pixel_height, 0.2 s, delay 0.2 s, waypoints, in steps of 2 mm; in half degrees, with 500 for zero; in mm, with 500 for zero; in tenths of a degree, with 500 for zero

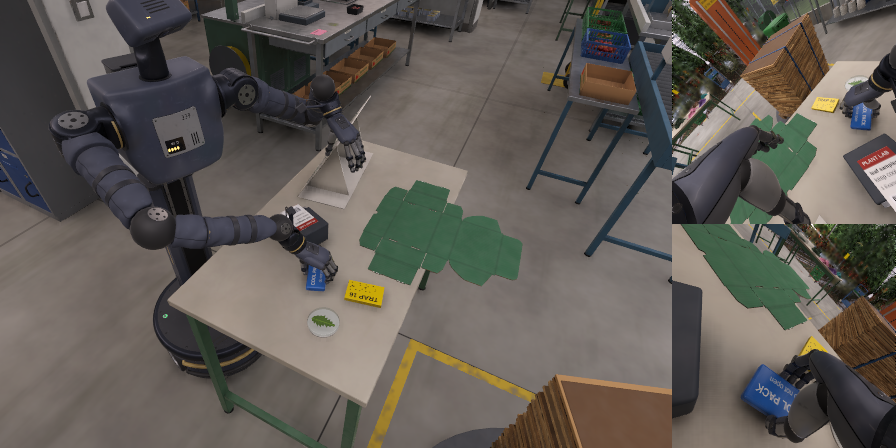R -19 901 761, 0 100 0, 100 0 -3, 53, tips 15 12 124, 21 80 125, 4 80 125, -13 80 122, -28 77 109. L 43 657 1013, 0 100 0, -70 0 71, 96, tips 15 12 123, 21 -106 124, 4 -106 125, -13 -107 122, -28 -104 102. Base. Camera 1721, 3 68 74, 100 -4 0

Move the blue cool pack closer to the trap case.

R316271411500500500499t500499500i500500500m500500500r500501500l500501500 L340160532
